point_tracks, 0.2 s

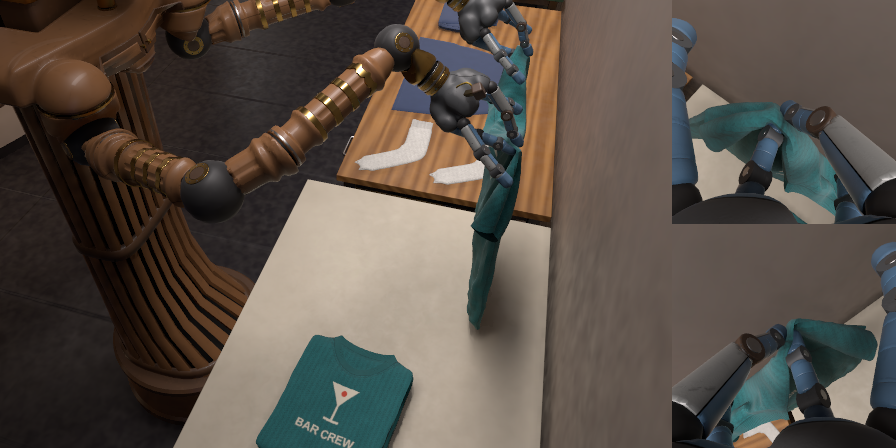R 333 -157 1087, 80 56 23, -53 47 71, 0, tips 0 -7 182, 116 0 177, 7 6 182, -116 0 177. L 434 -399 1325, 79 56 23, 53 -46 -71, 0, tips 0 8 181, 116 0 177, 1 -9 183, -116 0 177. Base. Camera 2131, 0 -70 -72
0: (462.9, 102.4, 1.060)
1: (513.8, 137.8, 1.080)
2: (506.0, 143.8, 1.094)
3: (0.000, -0.007, 0.182)
4: (0.116, 0.000, 0.177)
5: (0.007, 0.006, 0.182)
6: (-0.116, 0.000, 0.177)
10: (483.9, 17.9, 1.298)
11: (525.2, 48.3, 1.318)
12: (518.6, 54.1, 1.332)
13: (0.000, 0.008, 0.181)
14: (0.116, 0.000, 0.177)
15: (0.001, -0.009, 0.183)
16: (-0.116, 0.000, 0.177)
base: (0.000, 0.000, 0.000)

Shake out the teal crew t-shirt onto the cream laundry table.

0: (479.8, 112.7, 1.064)
1: (530.2, 147.9, 1.084)
2: (522.1, 153.7, 1.098)
3: (0.000, 0.025, 0.159)
4: (0.116, 0.000, 0.176)
5: (0.000, -0.039, 0.150)
10: (498.1, 26.1, 1.300)
11: (539.1, 56.4, 1.321)
12: (532.4, 62.1, 1.335)
13: (0.000, -0.023, 0.160)
14: (0.116, 0.000, 0.176)
15: (0.000, 0.037, 0.150)
